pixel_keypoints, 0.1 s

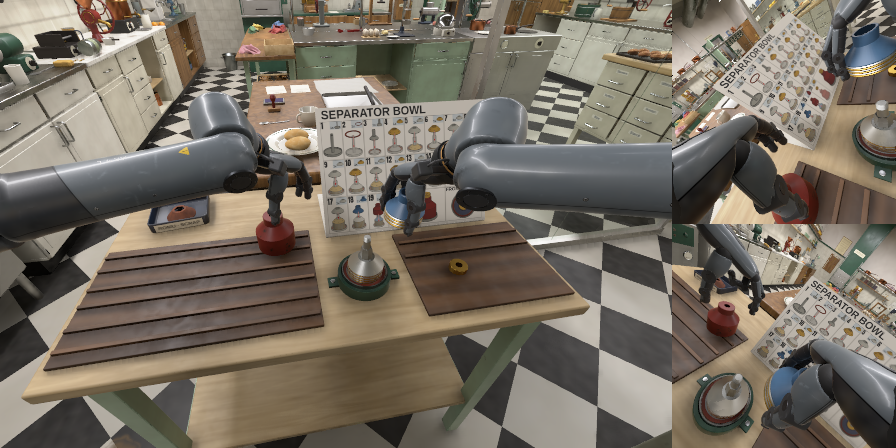R 120 -17 555, -10 79 61, -36 -60 71, 66, tips 20 11 126, 27 87 126, 6 100 125, -16 84 121. L -92 -40 596, 1 76 65, -47 58 -67, 80, tips 17 1 124, 28 -95 124, 6 -95 124, -13 -40 66. Base. Head 3 40. Camera 495, 0 -77 -64

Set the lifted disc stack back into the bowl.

R556405473551513485534479468t500510500i499497500m500500500r500496500 L429381528422482530451446520t500500500i501500500m500500500r500500500 B500500500 E499500
